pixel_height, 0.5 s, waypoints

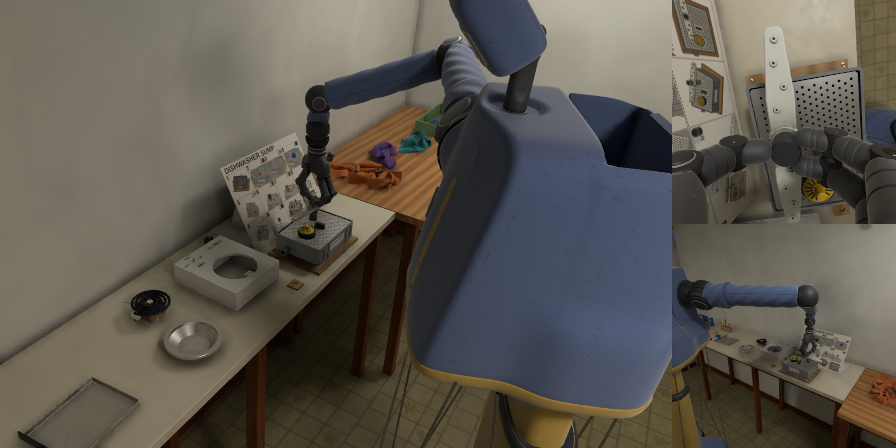R -2 958 1755, 1 100 0, 73 -1 -68, 19, tips 0 -22 158, 15 20 160, -15 20 160. Base. Camera 1108, 4 51 86, 100 -8 0

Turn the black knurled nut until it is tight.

R314200150501610501485t500506497i500493497m500493497 B500500500
